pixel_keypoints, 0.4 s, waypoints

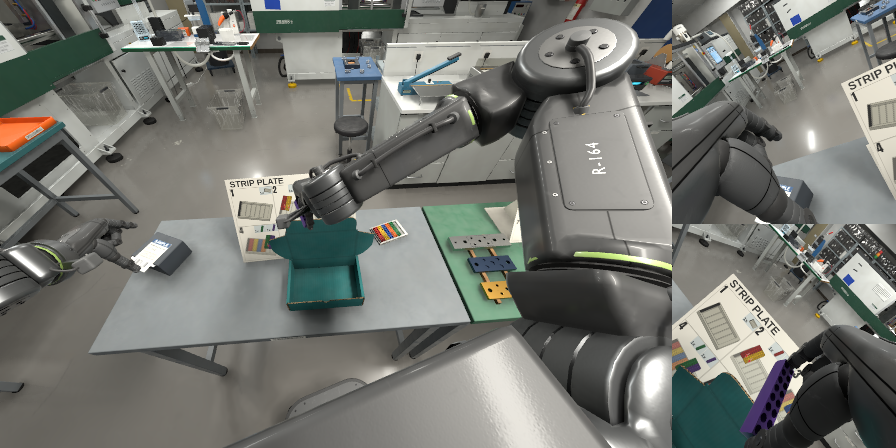R -73 -31 514, -11 50 86, -39 -82 42, 47, tips 13 -2 105, 12 78 107, 6 38 53, -9 36 47, -18 35 43. L -404 42 446, 11 33 94, 38 86 -34, 59, tips 13 10 103, 13 -86 105, 5 -36 62, -9 -34 56, -18 -33 50. Base. Head -19 50. Camera 725, 0 -64 -77

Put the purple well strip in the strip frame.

R563392604541456593534431572t499513501i501488501m500499500r500500500l500500500 L221501499299559497296502502t500500500i500497499m500499499r500500499l500500500 B500500500 E500500
